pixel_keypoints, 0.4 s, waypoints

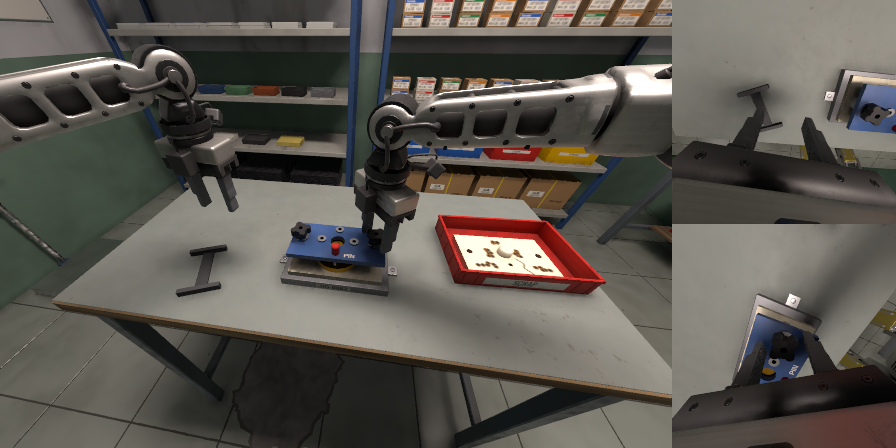R 78 24 434, 0 76 65, 46 58 -68, 52. L -229 -43 436, 0 76 65, 96 18 -21, 52. Base. Head 1 40. Camera 400, 0 -76 -64

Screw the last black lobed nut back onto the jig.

R548435500521513456558520547 L357373499 B500500500
